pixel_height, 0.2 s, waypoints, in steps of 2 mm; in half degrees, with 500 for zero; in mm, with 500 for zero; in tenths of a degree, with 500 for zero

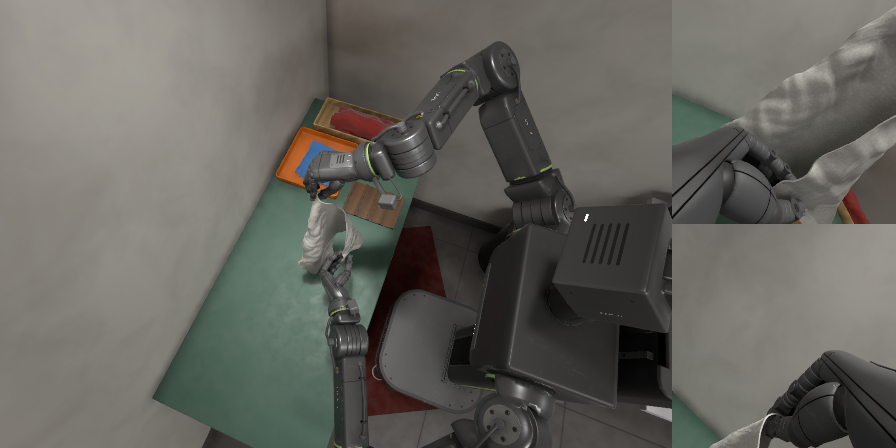R -43 559 297, -37 92 -10, -92 -34 19, 0, tips 12 32 105, 17 41 105, 4 40 106, -10 39 103, -23 40 92. L 16 784 247, 46 17 87, 88 -17 -43, 10, tips 13 -28 105, 17 -50 106, 4 -51 105, -10 -50 103, -23 -53 92. Base. Camera 1783, 0 92 39, 100 1 0

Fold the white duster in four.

R314194612t503525489i499487494m499493496r500500500l500500500 L343256500500500501490t500495500i500506500m500505500r500506500l500505500 B500500500
